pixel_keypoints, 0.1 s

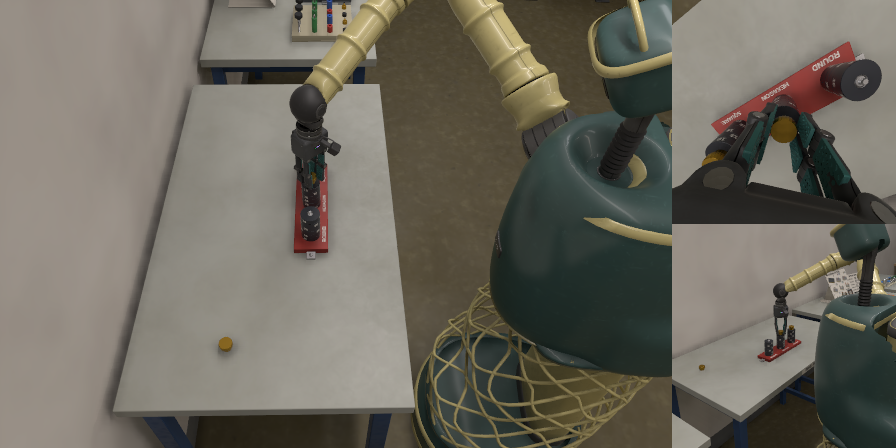R -67 -129 1432, -1 64 77, -72 53 -45, 29. Base. Camera 1153, 1 -64 -77

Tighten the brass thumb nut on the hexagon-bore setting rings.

R473374500481423495467427506
